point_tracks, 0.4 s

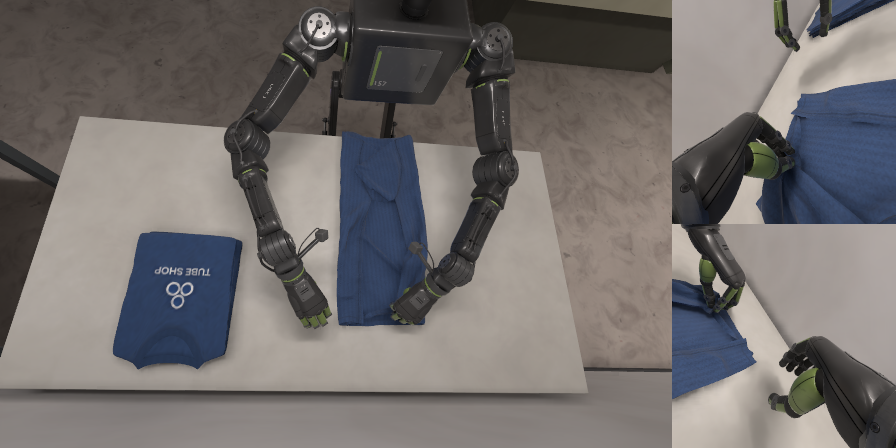R -50 210 809, 2 47 88, 57 72 -40, 44, tips 15 18 124, 21 76 125, 4 76 125, -13 77 122, -27 79 109. L 170 233 888, -17 37 92, 70 -61 37, 0, tips 15 -37 125, 23 -51 126, 4 -52 126, -13 -47 121, -28 -49 109. Base. Camera 1740, 10 -31 -95
0: (311.7, 291.4, 0.703)
1: (309.1, 294.3, 0.822)
2: (322.6, 314.6, 0.797)
3: (0.015, 0.018, 0.124)
4: (0.021, 0.076, 0.125)
5: (0.004, 0.076, 0.125)
6: (-0.013, 0.077, 0.122)
7: (-0.027, 0.079, 0.109)
10: (411.3, 299.2, 0.778)
11: (397.0, 302.7, 0.892)
12: (392.6, 307.8, 0.884)
13: (0.015, -0.037, 0.125)
14: (0.023, -0.051, 0.126)
15: (0.004, -0.052, 0.126)
16: (-0.013, -0.047, 0.121)
17: (-0.028, -0.049, 0.109)
base: (0.000, 0.000, 0.000)

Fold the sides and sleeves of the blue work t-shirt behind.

0: (311.7, 291.5, 0.703)
1: (309.1, 294.3, 0.822)
2: (322.5, 314.7, 0.796)
3: (0.015, 0.017, 0.124)
4: (0.021, 0.077, 0.126)
6: (-0.013, 0.076, 0.122)
10: (410.1, 302.3, 0.777)
11: (395.4, 306.2, 0.889)
12: (391.3, 311.5, 0.881)
13: (0.017, -0.060, 0.117)
14: (0.020, -0.038, 0.120)
15: (0.005, -0.045, 0.122)
16: (-0.013, -0.046, 0.121)
